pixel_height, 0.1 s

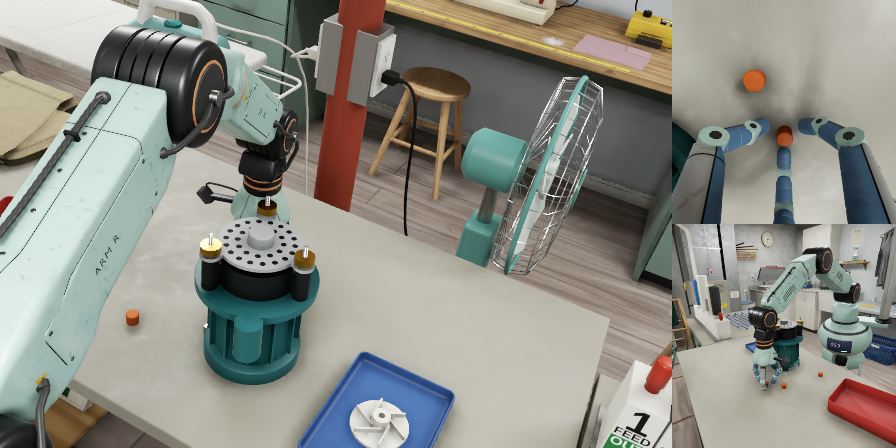R -39 717 879, 0 100 1, 62 -1 79, 38, tips 0 -27 147, 23 14 147, -23 13 147. Base. Camera 733, 8 58 81, 99 -13 0

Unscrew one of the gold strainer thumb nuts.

R256252032500507500499t500501500i500500500m500500500 B500500500
